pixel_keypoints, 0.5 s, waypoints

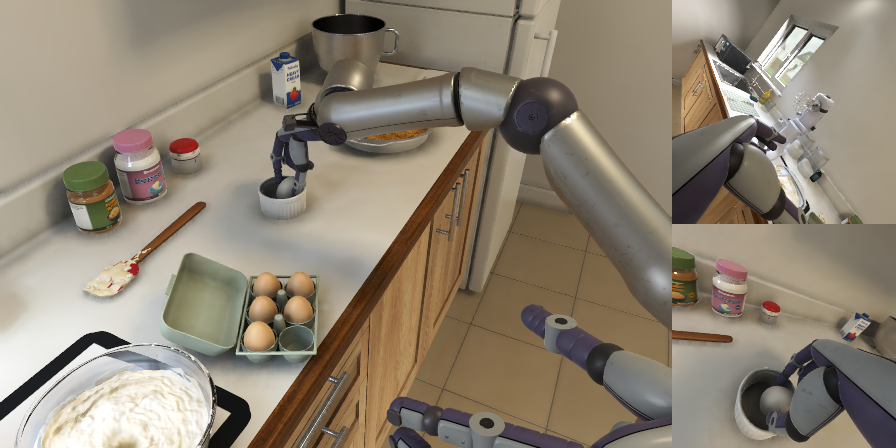R -89 -79 1026, -15 86 49, -51 -49 71, 17, tips 16 24 137, 25 78 138, 5 36 99, -11 31 88. L 90 90 330, -64 -25 73, 75 -39 53, 106, tips 17 12 136, 28 -115 137, 6 -116 138, -18 -116 134. Camera 1492, -1 -82 -58

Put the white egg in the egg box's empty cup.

R460349502456444504449433500t500506500i500495500m500500500r500500500 L862878500
